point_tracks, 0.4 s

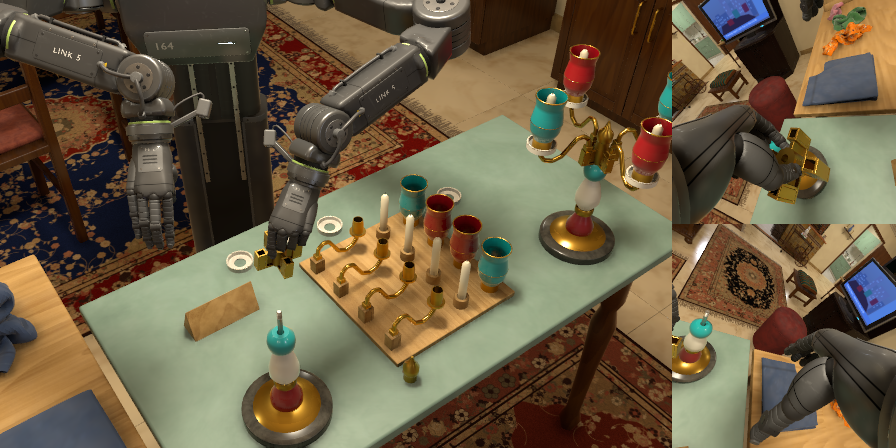R -246 -8 1092, 0 74 67, 9 67 -74, 81, tips 13 -10 103, 18 89 104, 3 90 105, -11 90 102, -24 88 86. L -92 35 1169, -20 68 70, 27 -65 71, 8, tips 14 -25 104, 14 -55 105, 5 -38 53, -9 -36 47, -18 -35 42. Base. Camera 1090, -1 -74 -67
0: (154.5, 152.0, 1.012)
1: (170.6, 195.9, 1.129)
2: (165.3, 241.1, 1.055)
3: (0.013, -0.010, 0.103)
4: (0.018, 0.089, 0.104)
5: (0.003, 0.090, 0.105)
6: (-0.011, 0.090, 0.102)
7: (-0.024, 0.088, 0.086)
10: (288.2, 191.2, 1.084)
11: (279.5, 239.5, 1.179)
12: (273.6, 251.6, 1.159)
13: (0.014, -0.025, 0.104)
14: (0.014, -0.055, 0.105)
15: (0.005, -0.038, 0.053)
16: (-0.009, -0.036, 0.047)
17: (-0.018, -0.035, 0.042)
base: (0.000, 0.000, 0.000)

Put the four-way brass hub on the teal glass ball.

0: (154.3, 151.8, 1.012)
1: (170.6, 195.7, 1.129)
2: (165.2, 241.0, 1.055)
10: (289.0, 203.3, 1.022)
11: (275.5, 260.0, 1.106)
12: (276.1, 269.6, 1.091)
13: (0.017, -0.048, 0.095)
14: (0.017, -0.032, 0.096)
